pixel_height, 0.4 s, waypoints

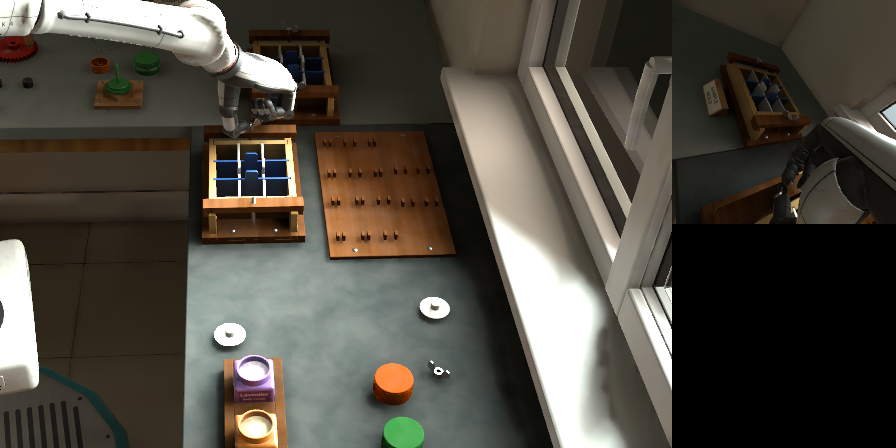R -94 1070 1489, 0 100 0, 69 0 72, 5, tips 23 47 155, 25 86 157, 9 62 106, -14 57 94, -30 56 85. Base. Camera 1131, 4 65 76, 100 -5 0

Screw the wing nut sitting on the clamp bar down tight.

R250128061499529500497t503502500i500499499m500500500r499500500 B500500500
